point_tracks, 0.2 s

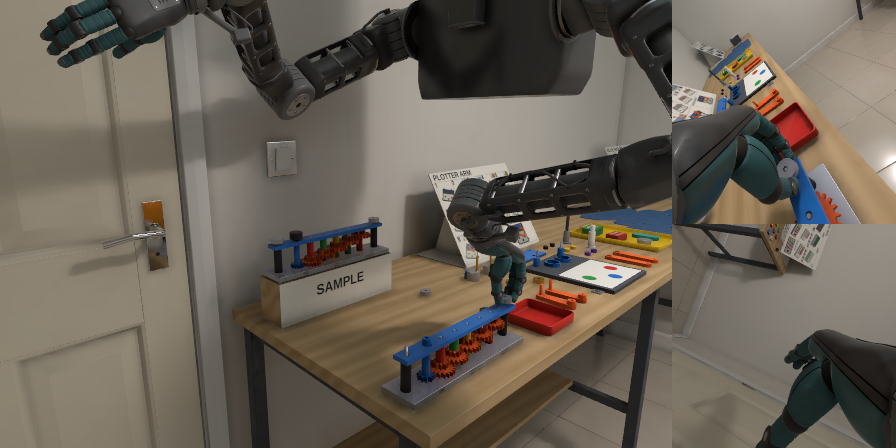R -324 -229 626, -86 40 32, -16 37 -91, 96, tips 15 -12 123, 21 106 124, 4 106 125, -13 107 122. L 331 143 918, 1 97 24, -78 15 -60, 20, tips 16 -29 124, 24 -64 125, 6 -63 125, -10 -40 62. Base. Camera 451, -2 -97 -23
0: (160.1, 3.5, 0.589)
1: (118.8, 50.7, 0.679)
2: (63.6, 54.3, 0.574)
3: (0.015, -0.012, 0.123)
4: (0.021, 0.106, 0.124)
5: (0.004, 0.106, 0.125)
6: (-0.013, 0.107, 0.122)
10: (508.4, 236.8, 0.890)
11: (497.6, 298.2, 0.906)
12: (509.2, 293.2, 0.930)
13: (0.016, -0.029, 0.124)
14: (0.024, -0.064, 0.125)
15: (0.006, -0.063, 0.125)
16: (-0.010, -0.040, 0.062)
base: (0.000, 0.000, 0.000)

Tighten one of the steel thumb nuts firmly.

0: (160.2, 3.7, 0.589)
1: (118.9, 51.0, 0.679)
2: (63.7, 54.6, 0.574)
10: (508.5, 236.0, 0.890)
11: (498.1, 295.3, 0.917)
12: (510.0, 294.4, 0.921)
13: (0.016, -0.041, 0.120)
14: (0.023, -0.056, 0.123)
15: (0.006, -0.058, 0.123)
16: (-0.010, -0.040, 0.059)
